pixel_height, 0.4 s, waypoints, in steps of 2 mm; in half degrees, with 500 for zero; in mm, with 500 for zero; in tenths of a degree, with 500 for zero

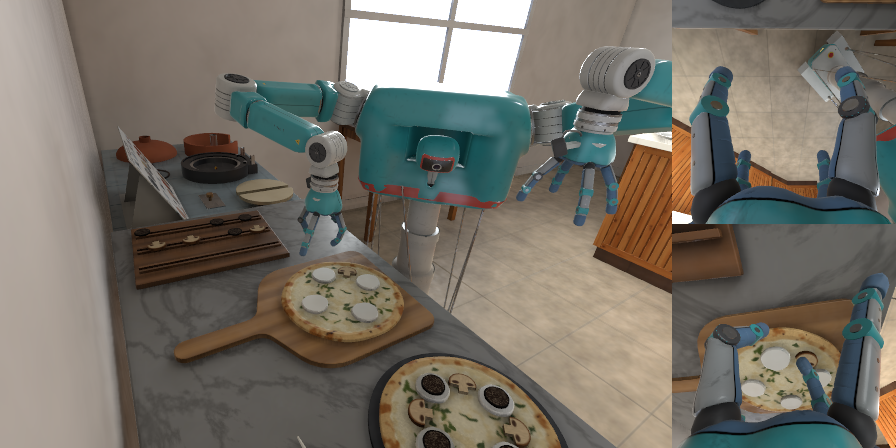R -7 429 758, -1 100 0, 93 0 -38, 47, tips 0 -31 123, 91 0 113, 0 30 123, -96 0 108. L 422 237 597, 0 100 0, -97 0 23, 126, tips 0 73 123, 73 0 123, 0 -73 123, -73 0 123. Base. Camera 1375, 3 46 89, 100 -6 0

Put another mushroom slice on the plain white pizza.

R285222473501556500501t500500500i504500496m500499500r500500500 L565201569500500500500 B500500500
